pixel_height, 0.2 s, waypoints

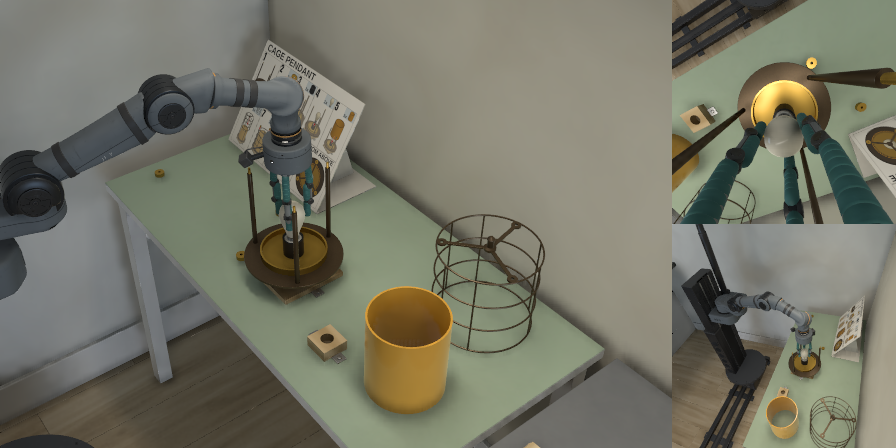R -103 1164 1469, 2 100 0, -80 1 60, 56. Base. Camera 1333, 0 63 78, 100 1 0

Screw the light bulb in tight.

R291213169502560500494 B500500500
